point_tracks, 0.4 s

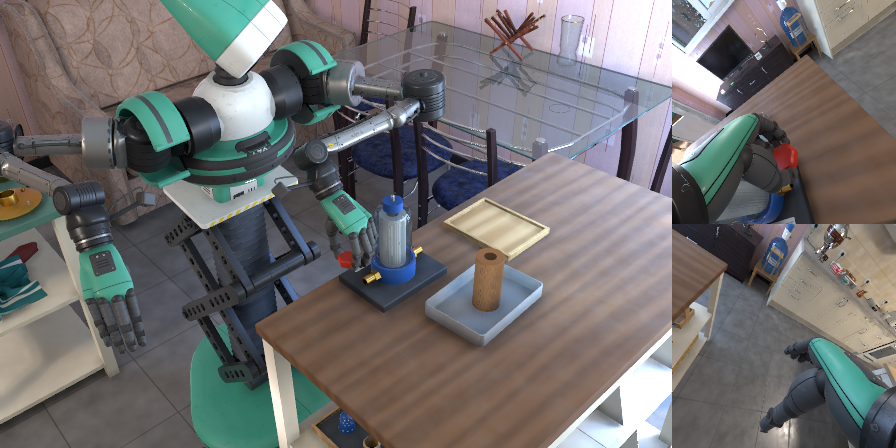R -350 163 1131, 6 82 57, 45 49 -75, 96, tips 15 -12 123, 21 106 124, 4 106 125, -13 107 122, -28 104 102. L 23 71 1348, 5 83 56, -71 -37 60, 35, tips 15 -22 124, 22 -71 125, 3 -73 125, -13 -65 122, -28 -67 109. Base. Camera 968, -5 -82 -57
0: (111.4, 263.5, 1.062)
1: (122.0, 299.2, 1.174)
2: (136.7, 340.1, 1.088)
3: (0.015, -0.012, 0.123)
4: (0.021, 0.106, 0.124)
5: (0.004, 0.106, 0.125)
6: (-0.013, 0.107, 0.122)
7: (-0.028, 0.104, 0.102)
10: (343.7, 208.1, 1.280)
11: (336.8, 252.5, 1.364)
12: (356.3, 263.3, 1.331)
13: (0.015, -0.022, 0.124)
14: (0.022, -0.071, 0.125)
15: (0.003, -0.073, 0.125)
16: (-0.013, -0.065, 0.122)
17: (-0.028, -0.067, 0.109)
base: (0.000, 0.000, 0.000)

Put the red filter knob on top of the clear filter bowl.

0: (111.3, 263.3, 1.063)
1: (121.9, 299.1, 1.174)
2: (136.6, 339.9, 1.088)
10: (363.9, 162.4, 1.275)
11: (356.7, 212.1, 1.352)
12: (374.6, 216.5, 1.335)
13: (0.016, -0.044, 0.118)
14: (0.021, -0.058, 0.122)
15: (0.004, -0.063, 0.122)
16: (-0.013, -0.064, 0.121)
